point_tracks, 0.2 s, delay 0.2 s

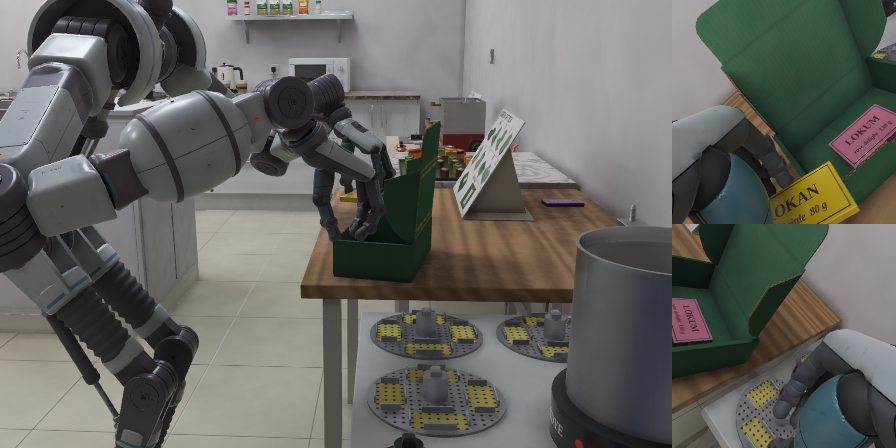R 18 9 1165, 1 97 25, 93 -10 35, 21, tips 21 37 153, 30 78 154, 6 79 154. L 69 -83 1593, 5 97 23, -88 -7 48, 50, tips 21 -16 153, 30 -86 155, 5 -86 154. Base. Camera 492, -1 -97 -25
0: (344.6, 159.8, 1.135)
1: (334.4, 229.7, 1.158)
2: (356.1, 227.2, 1.172)
3: (0.021, 0.037, 0.153)
4: (0.030, 0.078, 0.154)
5: (0.006, 0.079, 0.154)
10: (362.2, 137.1, 1.566)
11: (351.0, 187.2, 1.609)
12: (377.3, 188.5, 1.576)
13: (0.021, -0.016, 0.153)
14: (0.030, -0.086, 0.155)
15: (0.005, -0.086, 0.154)
base: (0.000, 0.000, 0.000)

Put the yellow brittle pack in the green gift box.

0: (344.9, 160.3, 1.134)
1: (334.7, 230.1, 1.157)
2: (356.3, 227.7, 1.171)
3: (0.021, 0.038, 0.153)
5: (0.006, 0.078, 0.154)
10: (357.1, 147.4, 1.466)
11: (347.3, 200.7, 1.505)
12: (370.1, 201.9, 1.483)
13: (0.022, -0.030, 0.152)
14: (0.030, -0.080, 0.153)
15: (0.005, -0.081, 0.153)
